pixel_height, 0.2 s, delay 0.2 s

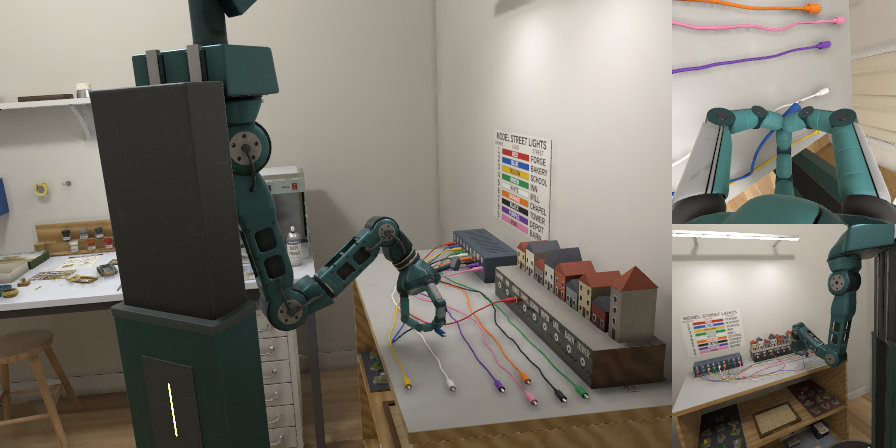R 182 510 1089, 25 80 -55, -63 -30 -72, 1, tips 0 -9 137, 6 3 134, -10 5 136. Base. Camera 572, -2 24 97, 100 7 0

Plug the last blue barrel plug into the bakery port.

R448309067500458498499t500510494i490494492m513493490 B500500500
